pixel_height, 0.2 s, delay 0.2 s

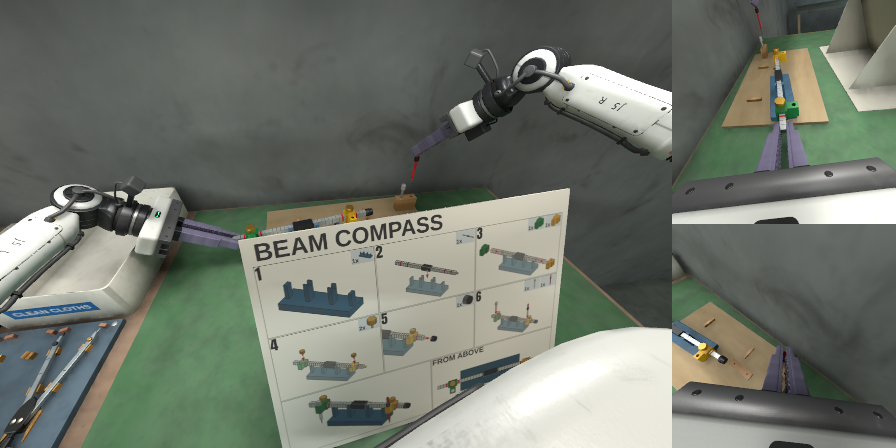R 214 255 573, -44 74 52, 77 1 64, 6. L -238 391 379, 78 57 24, 30 0 -96, 10. Base. Head -25 42. Camera 463, 0 67 75, 100 0 0

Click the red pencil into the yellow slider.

R398151222500553499494 L233240072500500499490 B500500500
